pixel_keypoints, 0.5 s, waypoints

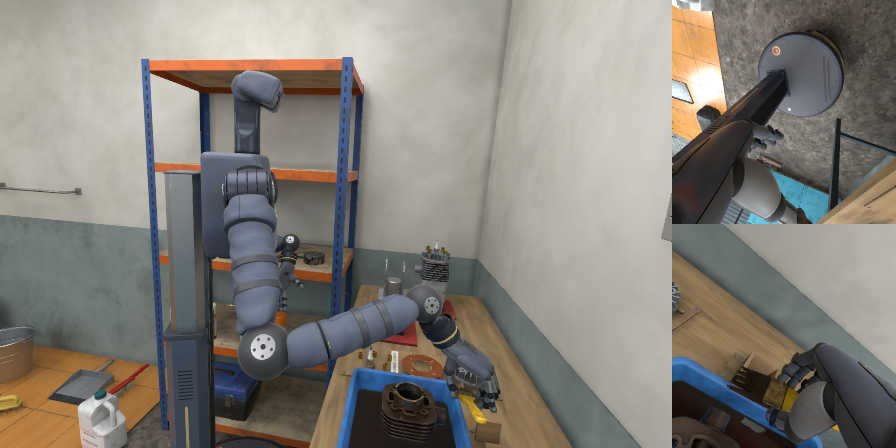R 269 353 672, -4 98 18, 98 7 -18, 31, tips 17 25 124, 21 71 125, 4 70 125, -13 64 121, -27 86 110. L -157 267 1181, 40 56 -72, 64 -74 -22, 96, tips 15 12 123, 21 -106 124, 4 -106 125, -13 -107 122, -28 -104 102. Base. Camera 602, 5 -98 -18

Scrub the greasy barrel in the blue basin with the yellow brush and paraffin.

R600655519588748450607752454t502542481i500473491m501485494r500495499l500501500 L447575500 B500500500
